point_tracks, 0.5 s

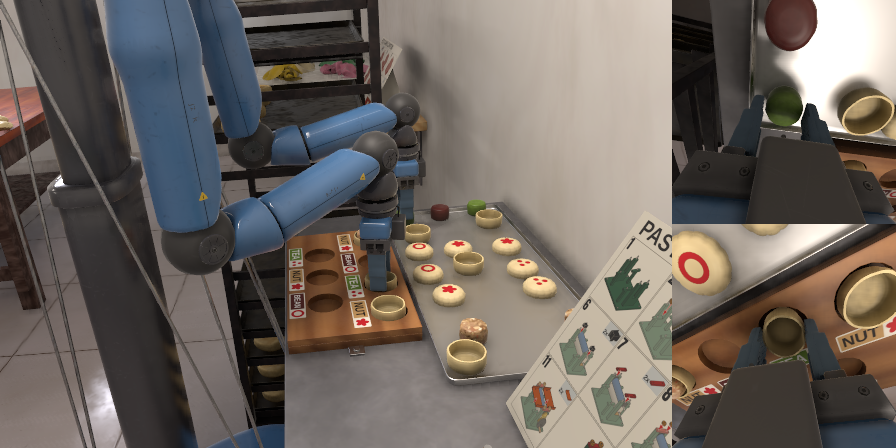R 78 91 1023, 7 91 41, -20 41 -89, 46. L 154 -33 1302, 7 91 40, 6 40 -91, 44. Base. Camera 544, -7 -91 -40
0: (376.6, 212.4, 0.974)
1: (381.8, 265.9, 1.053)
2: (376.9, 284.2, 0.994)
10: (402.4, 157.3, 1.253)
11: (406.1, 213.9, 1.272)
12: (401.3, 203.1, 1.331)
base: (0.000, 0.000, 0.000)

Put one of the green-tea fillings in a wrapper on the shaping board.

0: (376.7, 212.3, 0.976)
1: (382.5, 263.6, 1.061)
2: (376.3, 286.9, 0.986)
10: (402.4, 157.4, 1.253)
11: (405.9, 213.5, 1.275)
12: (401.5, 203.6, 1.329)
